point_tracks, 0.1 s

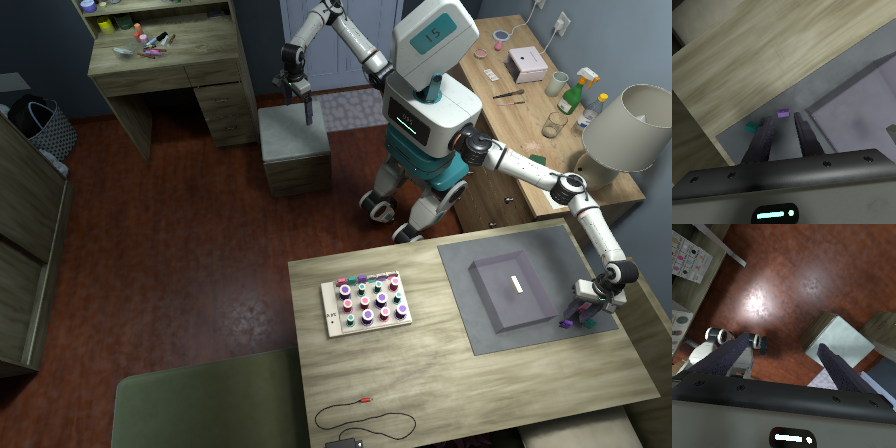R -146 -442 1561, 1 50 86, -62 -67 40, 128. L 784 303 1302, -4 65 76, -97 -22 13, 38. Base. Camera 1375, -1 -50 -86
0: (295.0, 86.2, 1.457)
1: (309.0, 121.4, 1.531)
2: (287.1, 100.3, 1.590)
10: (593.7, 296.7, 1.210)
11: (564.7, 312.9, 1.305)
12: (583.1, 317.3, 1.298)
base: (0.000, 0.000, 0.000)

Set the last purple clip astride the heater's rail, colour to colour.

0: (294.9, 86.2, 1.457)
1: (309.0, 121.4, 1.531)
2: (287.1, 100.3, 1.590)
10: (591.6, 298.4, 1.219)
11: (563.2, 314.7, 1.314)
12: (581.5, 318.9, 1.306)
